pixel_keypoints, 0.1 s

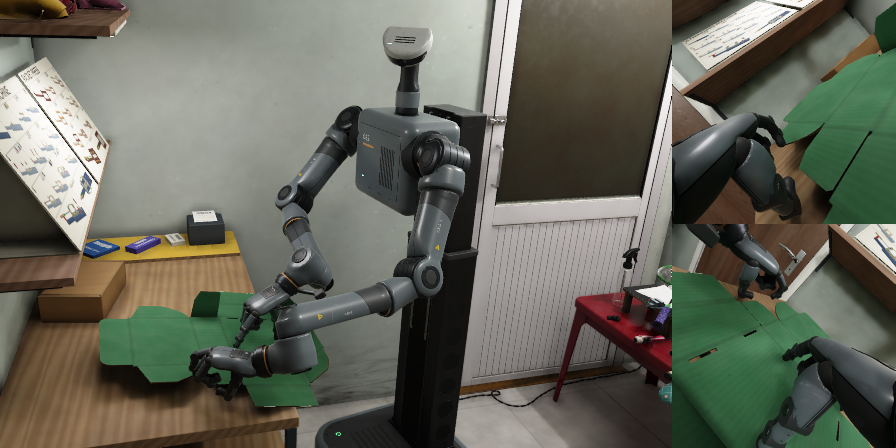R -195 280 1519, -25 93 27, -79 -4 -61, 73, tips 16 -14 121, 29 106 123, 6 44 75, -13 41 67. L -274 340 1297, -59 76 27, 80 59 10, 28, tips 17 -16 108, 27 -77 109, 6 -44 75, -13 -40 67. Base. Camera 807, 4 -94 -34

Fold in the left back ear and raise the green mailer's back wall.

R431607503433671499406674505t504504501i500498501m500500500r500500500 L400681499379752500358730499t500500500i500500500m500500500r500500499 B500500500
